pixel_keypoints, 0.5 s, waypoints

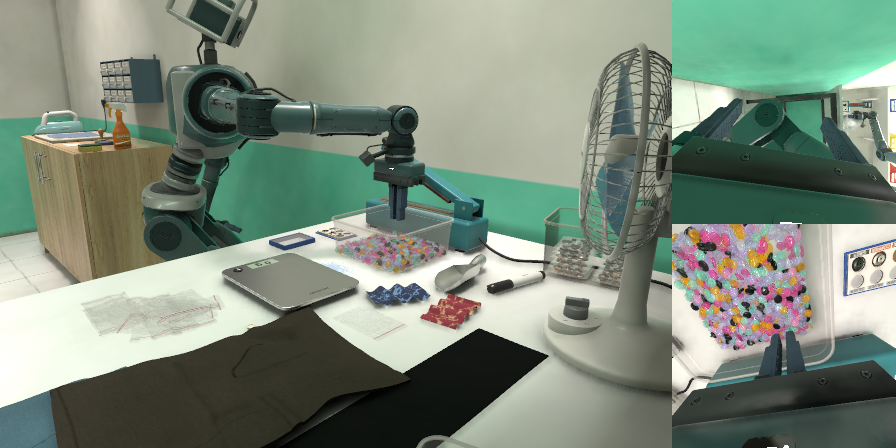R 139 -22 1104, 1 96 28, -66 -20 72, 8. L -376 69 1925, 90 28 -34, -1 -76 -65, 110. Base. Camera 1103, -1 -96 -27

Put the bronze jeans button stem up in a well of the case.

R562431512566511509555506514 L379512500 B500500500
